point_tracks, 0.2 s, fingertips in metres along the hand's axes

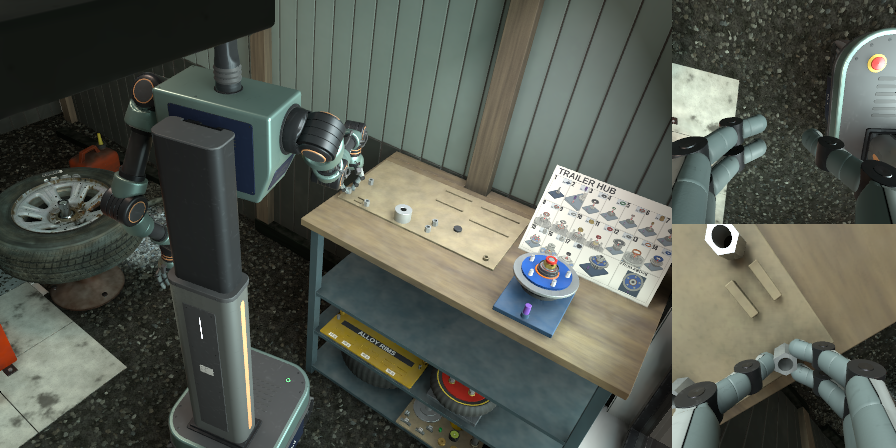R 49 -135 2048, -6 79 61, -94 17 -31, 11, tips 0 -15 145, 12 12 146, -12 13 146. L -593 224 1983, -18 75 63, 87 42 -25, 30, tips 0 24 145, 12 -23 147, -12 -23 147. Base. Camera 2028, 6 -78 -62
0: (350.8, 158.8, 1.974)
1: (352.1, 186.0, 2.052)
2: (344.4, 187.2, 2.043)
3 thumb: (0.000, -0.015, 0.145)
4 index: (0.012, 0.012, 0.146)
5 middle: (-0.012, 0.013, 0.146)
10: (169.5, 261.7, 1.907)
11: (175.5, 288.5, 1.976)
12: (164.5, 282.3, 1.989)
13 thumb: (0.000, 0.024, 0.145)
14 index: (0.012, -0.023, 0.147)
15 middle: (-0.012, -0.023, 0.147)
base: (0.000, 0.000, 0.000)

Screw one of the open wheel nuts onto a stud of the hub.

0: (350.9, 158.8, 1.974)
1: (350.8, 186.2, 2.051)
2: (345.8, 187.0, 2.044)
3 thumb: (0.000, -0.008, 0.142)
4 index: (0.012, 0.007, 0.144)
5 middle: (-0.012, 0.008, 0.144)
10: (169.4, 261.7, 1.907)
11: (175.4, 288.5, 1.976)
12: (164.4, 282.3, 1.989)
13 thumb: (0.000, 0.024, 0.146)
